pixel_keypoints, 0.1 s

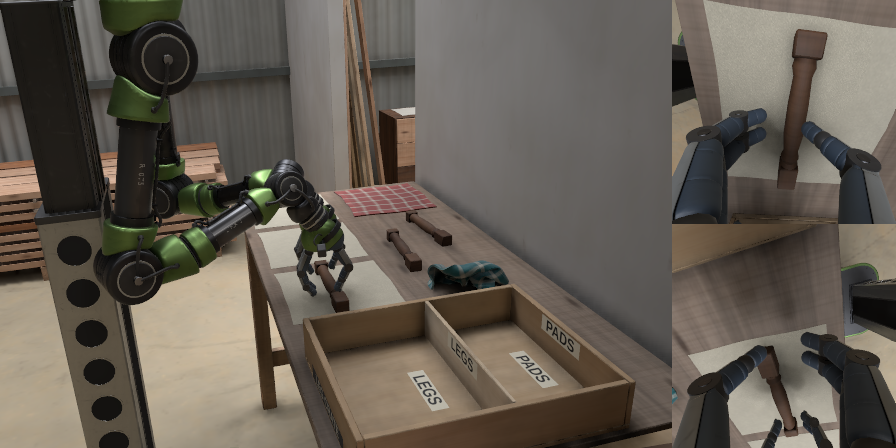R -24 134 1346, 4 94 35, -99 7 -7, 37, tips 0 -28 146, 12 27 147, -12 27 147. L -38 100 1517, 4 94 35, 97 -13 22, 38, tips 0 28 145, 12 -27 146, -12 -27 146. Base. Camera 685, -4 -94 -35

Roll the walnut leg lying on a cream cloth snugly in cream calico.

R478520512495593512467597510t500500500i500500500m500500500 L470486511485551511460557510t500500500i500500500m500499500 B500500500
